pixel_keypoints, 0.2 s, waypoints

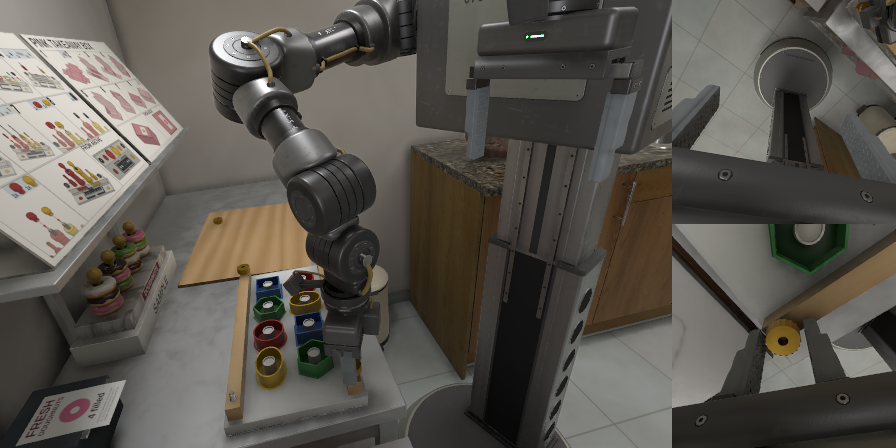R 25 217 555, 8 90 44, 20 -44 87, 36. L 193 -68 356, 8 90 44, -61 -30 73, 110. Base. Camera 506, -8 -90 -44

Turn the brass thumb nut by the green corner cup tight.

R510615500522728500509689499 L713190499 B500500500
